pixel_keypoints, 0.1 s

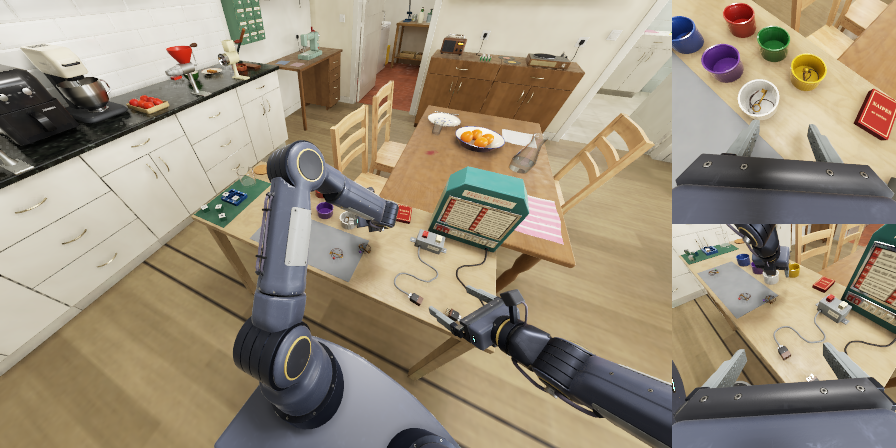R 293 193 560, -31 -15 94, 90 -36 24, 110. L 115 -11 869, -12 8 99, 98 -16 13, 68. Camera 1515, 0 -67 -74

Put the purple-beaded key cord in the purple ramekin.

R663656500595631500635597500 L539509472538508478517515471
